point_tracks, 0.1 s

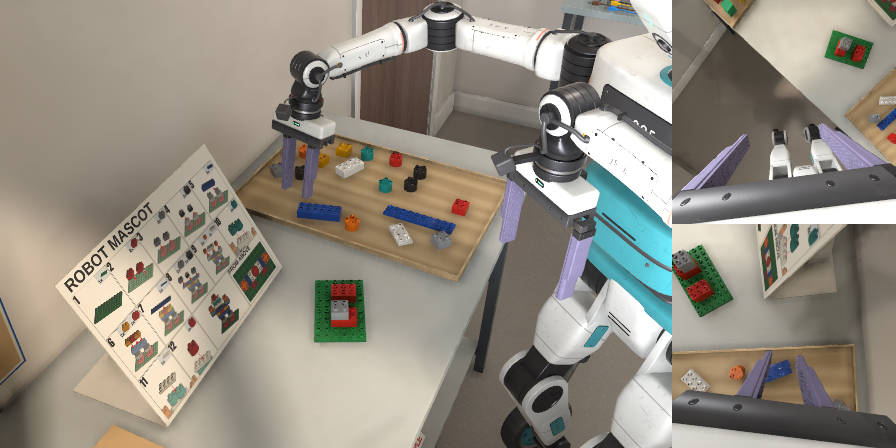R -82 -78 1534, -12 86 50, -79 -39 48, 44. L 299 56 1085, 0 78 63, -42 -57 71, 128. Base. Camera 1001, 0 -78 -63
0: (301.5, 134.3, 1.475)
1: (307.9, 191.9, 1.519)
2: (284.7, 180.9, 1.550)
10: (549.0, 195.9, 1.010)
11: (505.4, 231.6, 1.138)
12: (566.2, 291.5, 1.033)
base: (0.000, 0.000, 0.000)

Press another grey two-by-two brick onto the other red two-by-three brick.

0: (297.4, 122.0, 1.516)
1: (300.7, 179.2, 1.557)
2: (280.4, 167.5, 1.591)
